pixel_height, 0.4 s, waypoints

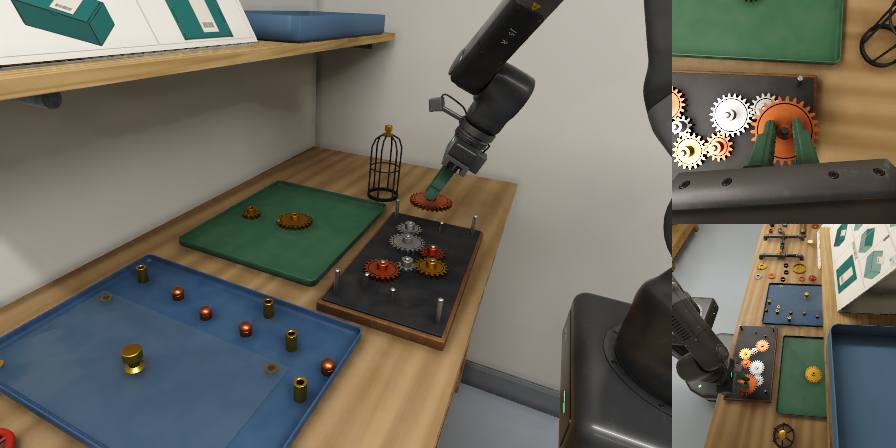R 202 324 792, -41 90 13, 30 0 95, 19. Camera 428, 2 45 89, 100 -4 0

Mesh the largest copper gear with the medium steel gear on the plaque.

R445197097500494500482
